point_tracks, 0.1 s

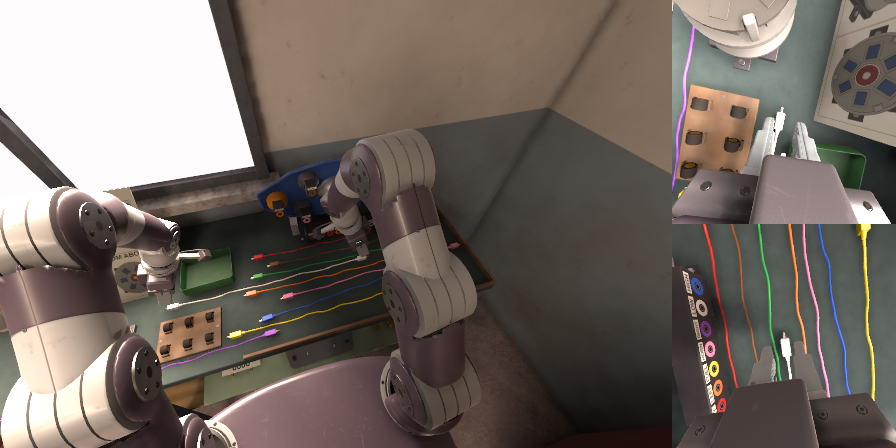R 76 70 773, 32 55 77, 32 70 -64, 25. L -433 180 667, -33 71 62, -32 -71 63, 25. Base. Camera 684, 0 -66 -75
0: (349.4, 224.6, 0.681)
1: (357.8, 241.1, 0.788)
2: (363.7, 252.8, 0.759)
10: (161.2, 265.2, 0.592)
11: (165.8, 286.1, 0.681)
12: (164.3, 301.7, 0.652)
base: (0.000, 0.000, 0.000)

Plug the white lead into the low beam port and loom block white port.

0: (349.6, 225.6, 0.684)
1: (358.0, 241.9, 0.790)
2: (363.8, 253.6, 0.761)
10: (161.3, 268.7, 0.588)
11: (166.0, 288.1, 0.678)
12: (164.9, 302.8, 0.653)
